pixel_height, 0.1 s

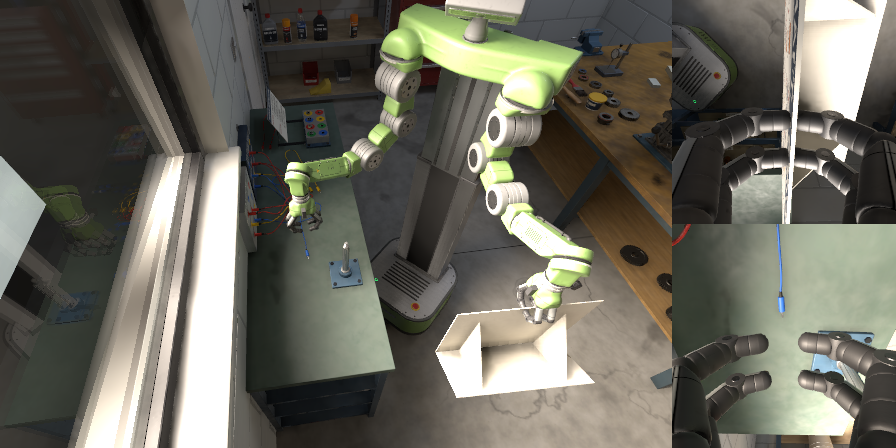R -124 1081 851, 3 99 -10, 98 0 21, 23, tips 18 -19 131, 18 19 130, -18 20 131, -18 -19 130. L 544 970 464, 0 100 -1, 10 -1 -100, 0, tips 18 13 129, 18 -2 128, -18 -2 129, -18 13 129. Base. Camera 1250, -1 78 63, 100 1 0

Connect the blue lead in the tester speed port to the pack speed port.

R305236114507500502500t500499500i500501500m500500500r500500500 L527308281500500500500t500489493i500516486m500516487r500482487 B500500500
